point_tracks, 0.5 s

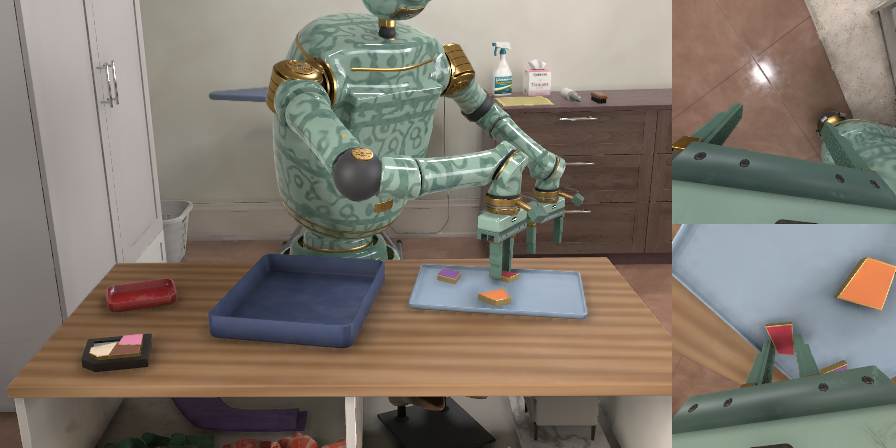R 323 88 1524, 3 95 31, -65 25 -72, 28. L 560 52 2088, 4 95 30, -74 23 -63, 110. Camera 1216, -3 -95 -30
0: (502.0, 209.5, 1.487)
1: (505.8, 264.4, 1.542)
2: (493.6, 271.6, 1.507)
10: (545.2, 199.3, 2.052)
11: (529.3, 248.4, 2.047)
12: (557.2, 236.6, 2.129)

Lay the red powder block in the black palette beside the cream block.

0: (491.5, 177.9, 1.458)
1: (497.1, 235.7, 1.509)
2: (481.6, 241.1, 1.481)
